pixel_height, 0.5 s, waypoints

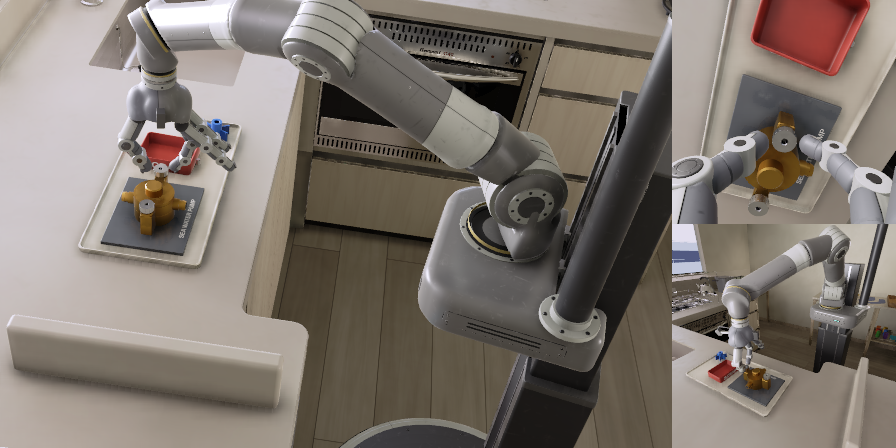R -208 1055 1335, 0 100 0, 98 0 18, 31, tips 0 -28 176, 30 121 160, 0 26 178, -30 125 157. Camera 1150, 7 66 75, 99 -11 0

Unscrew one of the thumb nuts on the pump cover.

R159163088500625499499t500502500i500505496m500498500r500500500
